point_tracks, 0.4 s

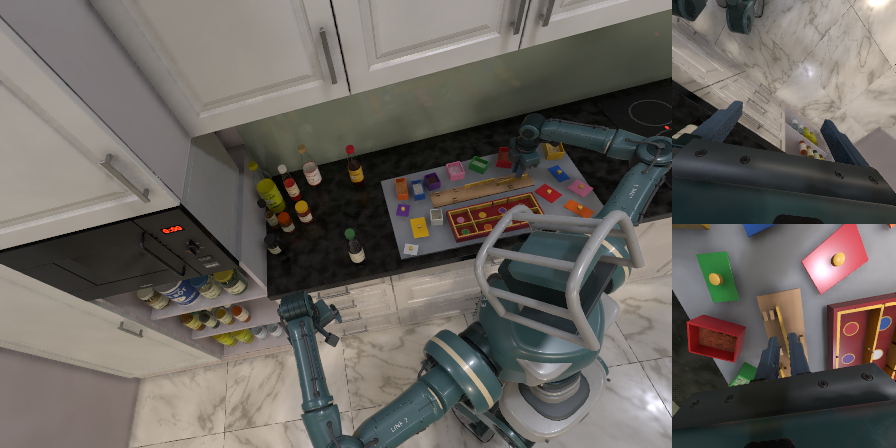R 640 -185 1232, 21 54 82, 17 80 -57, 14. L -42 292 935, 21 53 82, -80 58 -17, 110. Base. Camera 1118, -21 -53 -82
0: (524.5, 146.4, 1.134)
1: (514.2, 167.2, 1.242)
2: (518.7, 174.2, 1.222)
10: (307.0, 318.2, 0.837)
11: (299.8, 347.5, 0.924)
12: (338.7, 316.7, 0.947)
base: (0.000, 0.000, 0.000)

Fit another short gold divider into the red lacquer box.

0: (524.0, 147.4, 1.138)
1: (513.8, 168.0, 1.246)
2: (518.3, 175.0, 1.226)
